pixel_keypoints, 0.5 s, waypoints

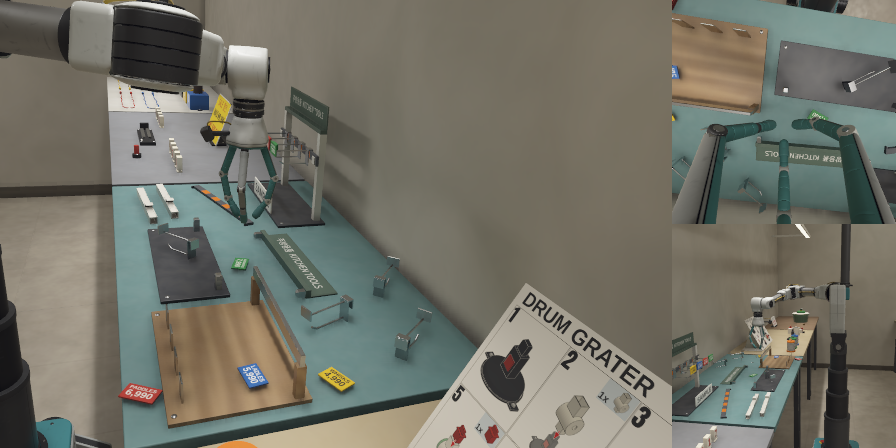R -185 -20 1141, -9 93 37, 1 -37 93, 28, tips 0 -20 199, 18 10 199, -18 10 200. Base. Camera 589, 9 -93 -37

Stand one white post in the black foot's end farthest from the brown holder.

R411398501406490498411477504t500500500i500500500m500500500 B465626505
